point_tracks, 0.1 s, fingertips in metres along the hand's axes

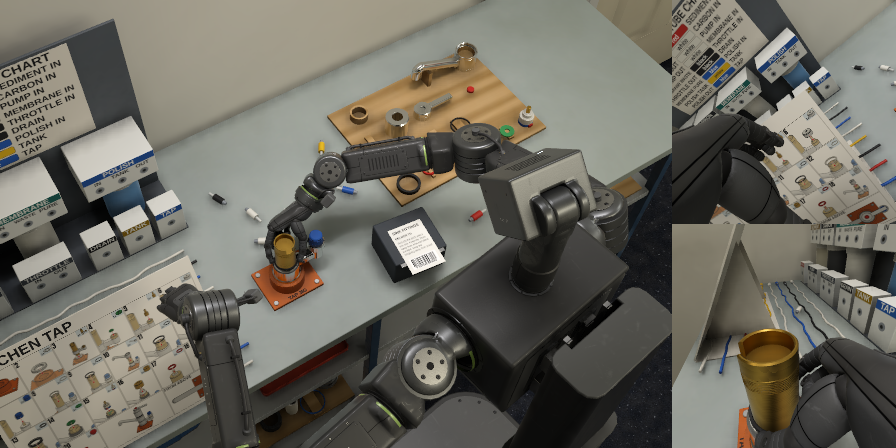R -103 69 1765, 3 97 23, -100 4 -3, 29, tips 12 11 104, 12 67 105, 6 38 54, -8 36 48, -18 35 43. L -233 159 1447, 0 55 83, 65 64 -42, 81, tips 13 10 103, 18 -89 104, 3 -90 105, -11 -90 102, -24 -88 86. Base. Camera 1597, 1 -55 -83
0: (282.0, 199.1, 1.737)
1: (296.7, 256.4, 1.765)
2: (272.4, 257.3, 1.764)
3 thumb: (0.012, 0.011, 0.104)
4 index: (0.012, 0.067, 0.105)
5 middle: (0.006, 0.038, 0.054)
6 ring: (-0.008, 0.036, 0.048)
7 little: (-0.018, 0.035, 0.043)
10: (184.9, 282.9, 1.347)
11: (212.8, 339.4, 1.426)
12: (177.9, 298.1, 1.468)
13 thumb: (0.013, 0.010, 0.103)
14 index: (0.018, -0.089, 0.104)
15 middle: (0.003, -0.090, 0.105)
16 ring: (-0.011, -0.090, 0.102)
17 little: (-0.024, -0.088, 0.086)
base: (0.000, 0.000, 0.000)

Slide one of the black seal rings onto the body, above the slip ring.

0: (281.9, 199.0, 1.736)
1: (296.5, 256.3, 1.765)
2: (272.5, 257.2, 1.764)
3 thumb: (0.012, 0.010, 0.104)
10: (185.1, 282.8, 1.347)
11: (212.9, 339.3, 1.426)
12: (178.0, 298.0, 1.468)
